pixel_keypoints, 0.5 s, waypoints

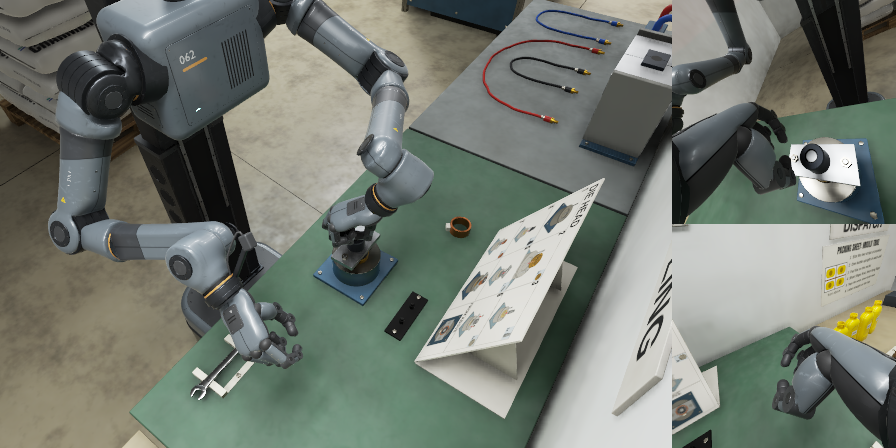R -65 200 801, 73 40 56, 11 74 -66, 9, tips 17 28 108, 26 64 109, 6 44 75, -13 40 66. L 28 31 991, 3 64 76, 100 0 -5, 9, tips 17 -28 108, 25 -64 109, 6 -44 74, -13 -40 67. Base. Camera 918, -3 -65 -76

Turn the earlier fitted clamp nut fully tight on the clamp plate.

R401646500460666498461686502t500500500i500500500m500501500r500500500 L506472499515534495502526502t500501500i500500500m500500500r500500500 B500500500
